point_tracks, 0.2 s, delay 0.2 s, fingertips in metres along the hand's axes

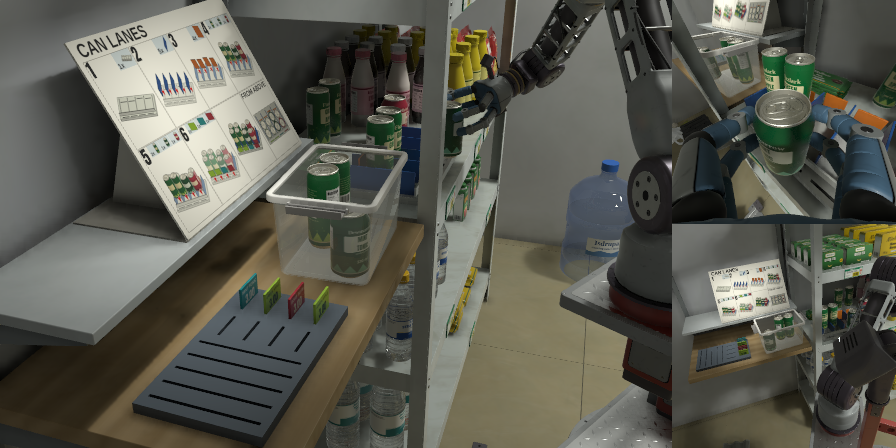R 249 -229 1535, -84 50 -18, -41 -39 82, 58, tips 18 -37 146, 18 37 146, -18 37 146, -18 -36 146. Base. Camera 600, -1 -90 -44
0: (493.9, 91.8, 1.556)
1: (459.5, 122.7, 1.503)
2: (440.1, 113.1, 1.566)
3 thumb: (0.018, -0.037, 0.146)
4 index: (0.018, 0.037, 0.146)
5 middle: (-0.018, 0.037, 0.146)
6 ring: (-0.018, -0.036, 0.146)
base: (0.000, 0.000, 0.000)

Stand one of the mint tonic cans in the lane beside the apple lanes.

0: (491.3, 92.3, 1.563)
1: (454.7, 121.7, 1.515)
2: (439.1, 113.8, 1.567)
3 thumb: (0.018, -0.012, 0.140)
4 index: (0.018, 0.002, 0.135)
5 middle: (-0.018, 0.001, 0.136)
6 ring: (-0.018, -0.002, 0.135)
